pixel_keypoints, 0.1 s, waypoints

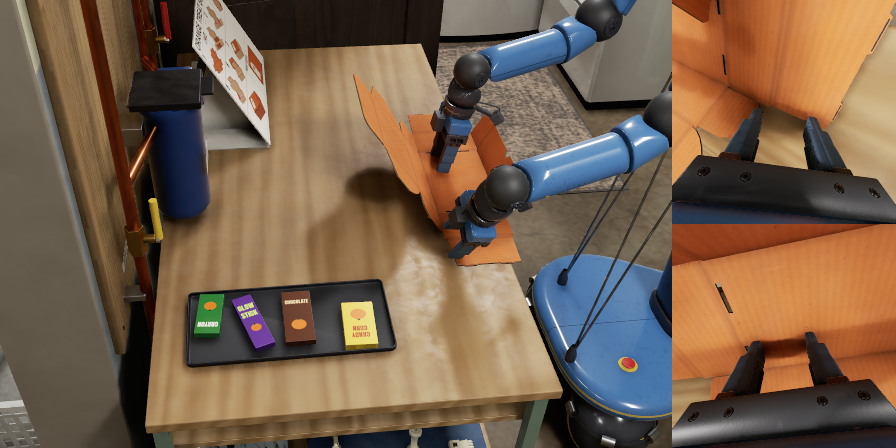R 235 -146 1762, -21 76 61, 12 64 -76, 51. L 231 29 1530, -27 41 87, 9 91 -40, 52. Base. Camera 1822, 1 -76 -65

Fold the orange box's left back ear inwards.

R619339505599392506607422503 L622488498594547499589496497 B501500500
